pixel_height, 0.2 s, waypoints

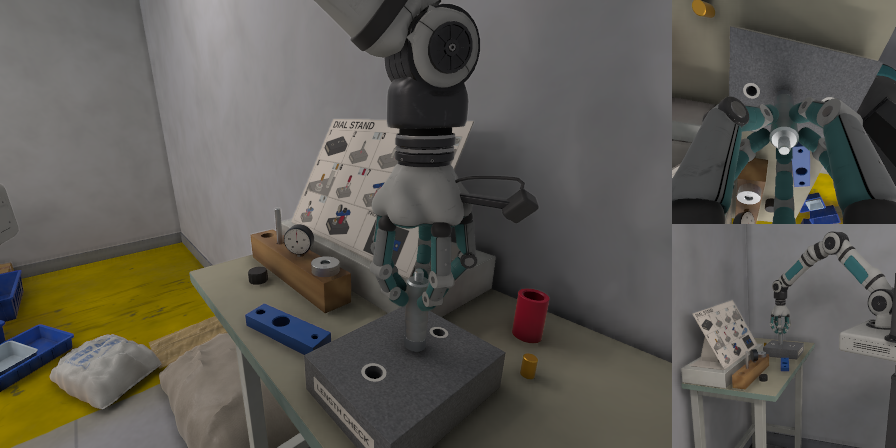R 90 205 360, 0 100 0, -100 0 10, 28, tips 0 -22 147, 21 -7 147, 13 18 147, -12 18 147, -22 -7 146. Camera 342, -1 32 95, 100 2 0

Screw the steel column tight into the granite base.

R416287137500507500492t500503500i497501500m497496500r503495499l504501500
